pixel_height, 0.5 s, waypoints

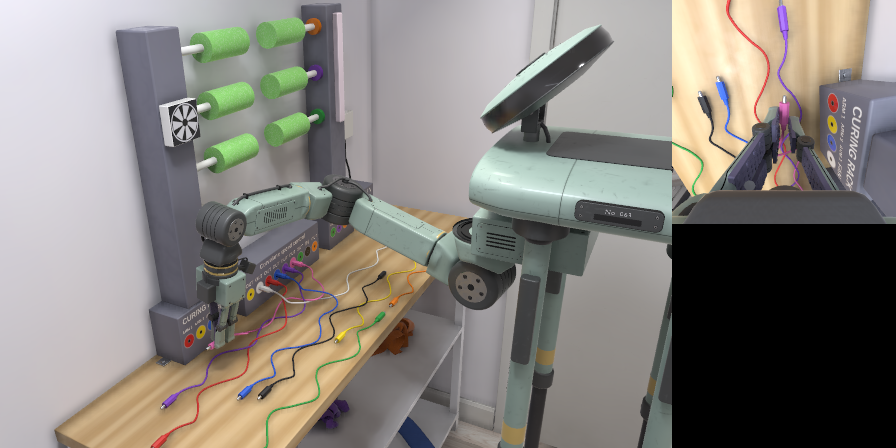R -251 666 997, -12 99 5, -79 -13 60, 11. Base. Camera 753, -1 40 92, 100 3 0

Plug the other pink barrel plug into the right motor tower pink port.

R286285100494545497489 B500500500
